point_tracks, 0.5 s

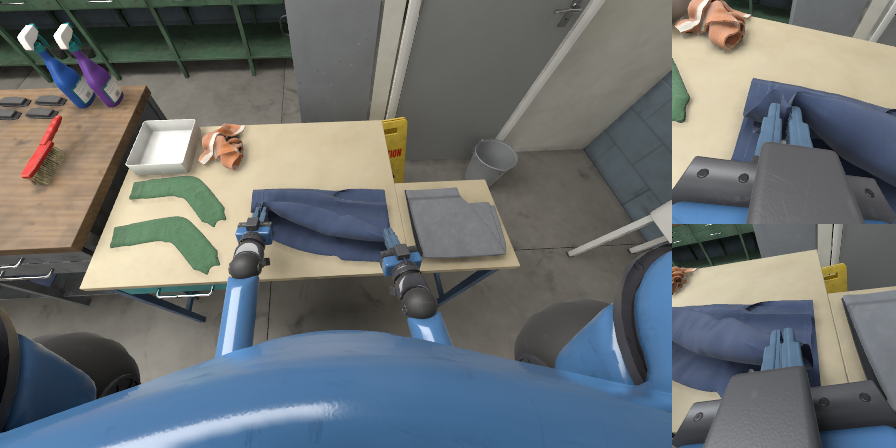R 149 30 755, -17 -68 71, 98 -16 8, 2. L -233 -36 832, -3 -65 76, 100 -3 2, 11. Base. Camera 1607, 0 -48 -88
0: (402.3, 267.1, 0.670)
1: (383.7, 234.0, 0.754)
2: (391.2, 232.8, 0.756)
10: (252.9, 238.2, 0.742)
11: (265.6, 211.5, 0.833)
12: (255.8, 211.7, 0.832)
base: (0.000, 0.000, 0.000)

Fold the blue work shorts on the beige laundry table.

0: (403.0, 237.7, 0.637)
1: (384.5, 206.6, 0.722)
2: (391.6, 205.6, 0.724)
10: (250.7, 224.5, 0.729)
11: (263.2, 199.8, 0.823)
12: (254.8, 200.0, 0.822)
